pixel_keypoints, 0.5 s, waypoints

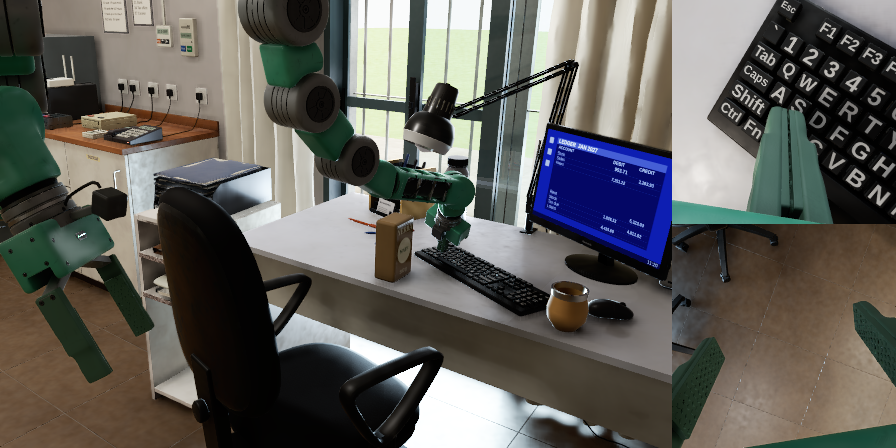R -221 121 630, 46 88 16, -6 20 -98, 104. L 288 72 1682, 0 64 77, 70 55 -46, 0. Camera 1332, 1 -95 -32

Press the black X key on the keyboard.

R223522500 L613440480615495476597477487
